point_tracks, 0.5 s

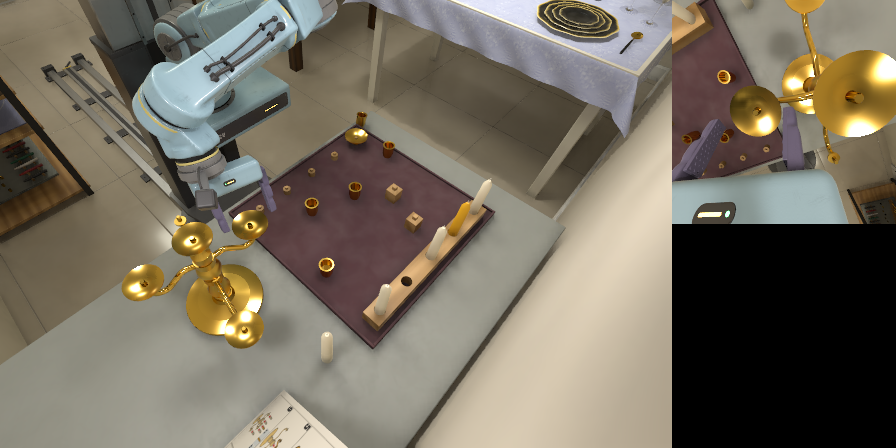R -176 -2 586, 21 83 52, -84 42 -34, 72. Camera 684, 2 -58 -82
0: (195.7, 152.9, 0.524)
1: (252.1, 210.2, 0.602)
2: (198.5, 234.3, 0.571)

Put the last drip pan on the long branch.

0: (210.4, 121.1, 0.544)
1: (265.5, 177.0, 0.626)
2: (217.5, 202.6, 0.591)
